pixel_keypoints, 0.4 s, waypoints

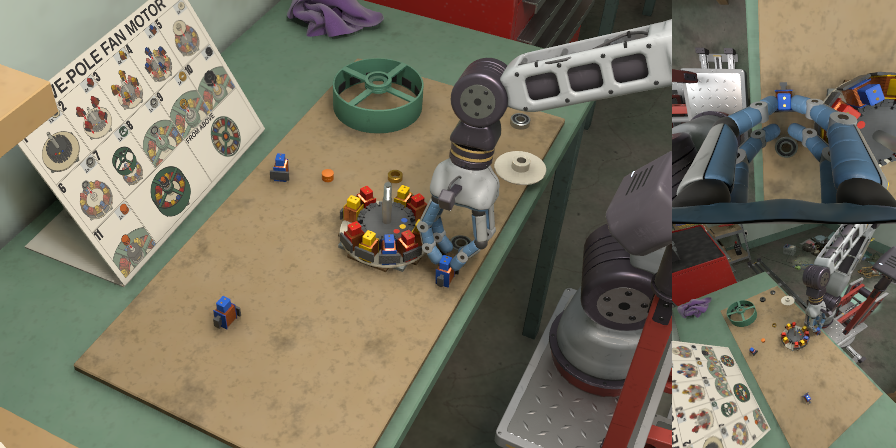R 170 41 1322, -10 86 51, -90 -30 33, 11, tips 19 -13 148, 18 15 147, -18 12 147, -18 -13 146. Base. Camera 1005, -1 -72 -70

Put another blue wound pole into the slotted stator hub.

R628425496621537497608531494t500513494i500484492m500486493r500514494 B500500500
